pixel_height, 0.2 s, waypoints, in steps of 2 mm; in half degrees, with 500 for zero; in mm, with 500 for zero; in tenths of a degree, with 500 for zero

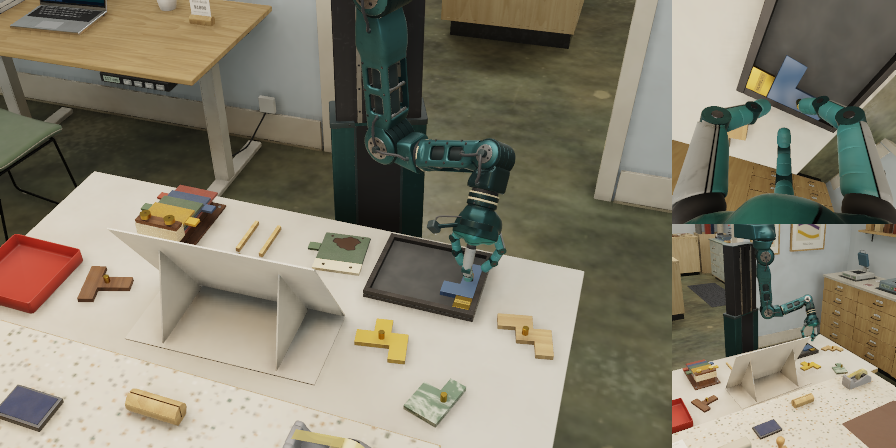R 244 1067 1185, -3 100 2, 39 -1 92, 39, tips 0 -27 152, 25 14 152, -24 14 152. Base. Camera 1995, -2 62 78, 100 4 0

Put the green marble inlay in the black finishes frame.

R468283465499494499501t500500500i500500500m500501499 B500500500
